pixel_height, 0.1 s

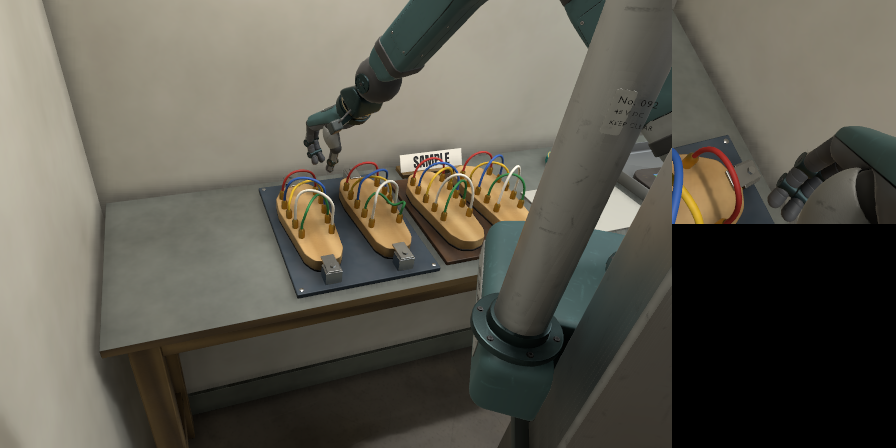R 5 517 867, 2 100 2, -66 0 75, 22, tips 15 28 124, 21 65 125, 4 65 125. Base. Camera 612, 4 61 79, 100 -6 0

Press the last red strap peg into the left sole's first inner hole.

R325148121500501500499t500501500i500500500m500500500 B500500500
